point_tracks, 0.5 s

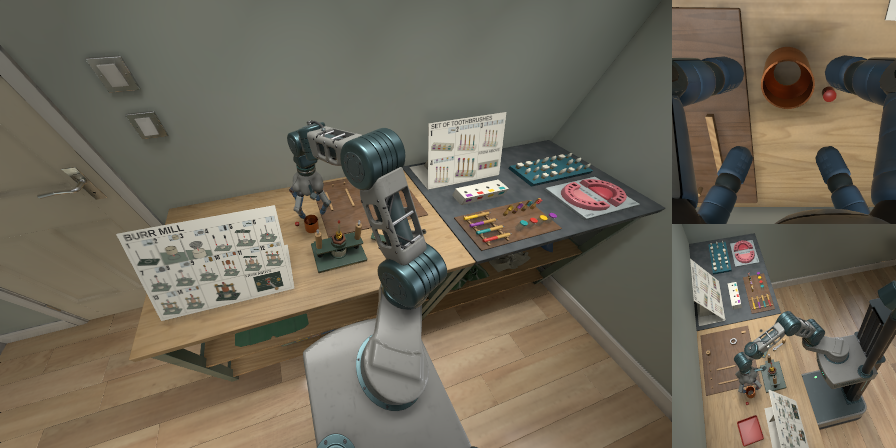R -96 -69 844, -1 64 77, -88 -37 30, 83, tips 0 -51 157, 52 0 158, 0 51 158, -51 0 157. Base. Head -15 50. Camera 1561, 0 -64 -76
0: (306.7, 179.6, 0.752)
1: (321.3, 209.6, 0.829)
2: (298.3, 200.1, 0.860)
3: (0.000, -0.051, 0.157)
4: (0.052, 0.000, 0.158)
5: (0.000, 0.051, 0.158)
6: (-0.051, 0.000, 0.157)
base: (0.000, 0.000, 0.000)
head: (-0.264, 0.871)

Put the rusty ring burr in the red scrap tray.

0: (320.1, 172.9, 0.658)
1: (335.3, 207.4, 0.734)
2: (308.9, 197.0, 0.766)
4: (0.052, 0.000, 0.157)
5: (0.000, 0.051, 0.157)
